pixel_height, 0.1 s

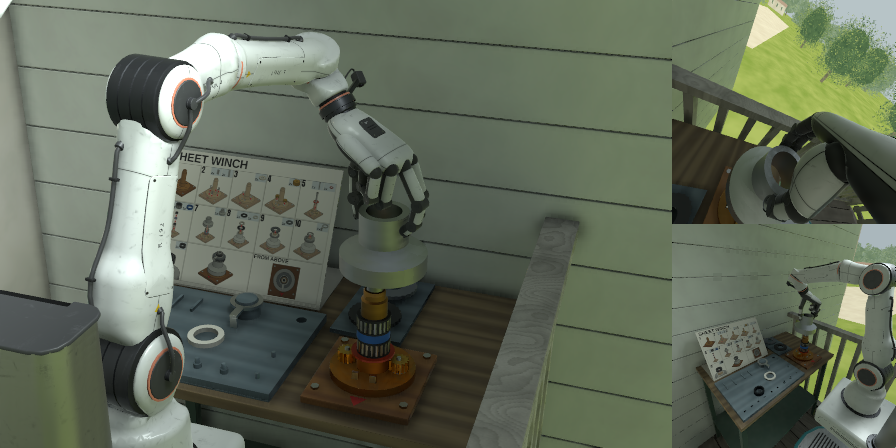R 89 625 1397, 3 100 2, 80 -1 -60, 79, tips 21 15 177, 34 115 178, 9 116 179, -15 61 79, -31 60 72. Base. Camera 952, 0 42 91, 100 -1 0

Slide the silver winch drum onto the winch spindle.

R376226312498505501485t502534495i498483498m500482496r500500500l501500500 B500500500
